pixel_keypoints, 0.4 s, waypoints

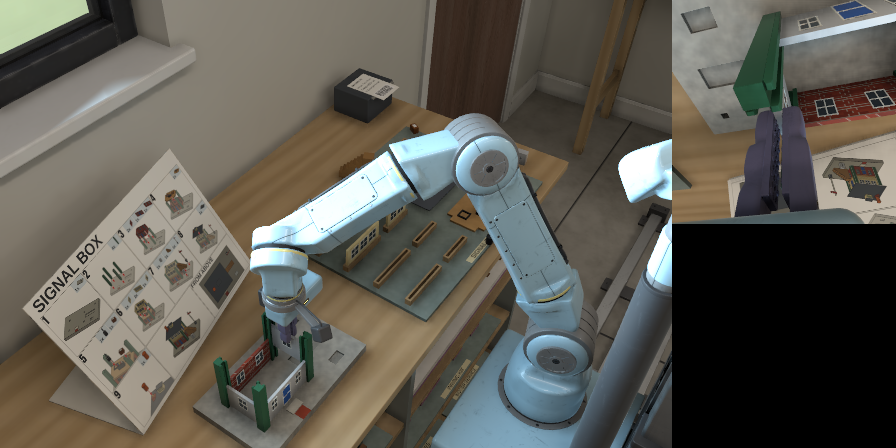R -82 184 1192, 1 73 68, -58 56 -59, 4. Base. Camera 1062, 0 -73 -68

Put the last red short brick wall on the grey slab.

R447611520455674517449685520
